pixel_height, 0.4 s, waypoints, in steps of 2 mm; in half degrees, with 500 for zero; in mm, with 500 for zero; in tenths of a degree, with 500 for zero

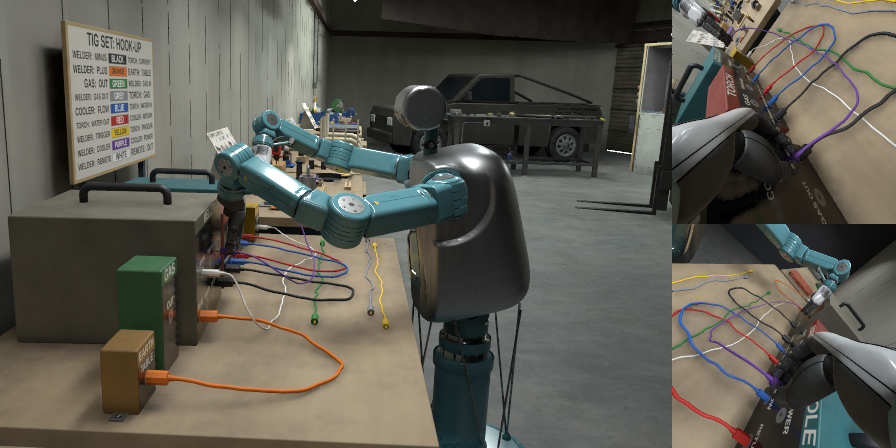R -215 320 1947, -6 100 0, -4 0 -100, 9, tips 15 33 124, 24 57 125, 7 57 125. L -237 384 1491, -13 97 -21, 9 -20 -98, 9, tips 15 -33 124, 24 -56 125, 7 -57 125. Base. Camera 1324, 1 21 98, 100 -3 0

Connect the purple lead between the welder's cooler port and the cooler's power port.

R260190502500501500491t502519493i499492496m499491496 L228247470500500500491t502480493i498510496m499509496 B500500500
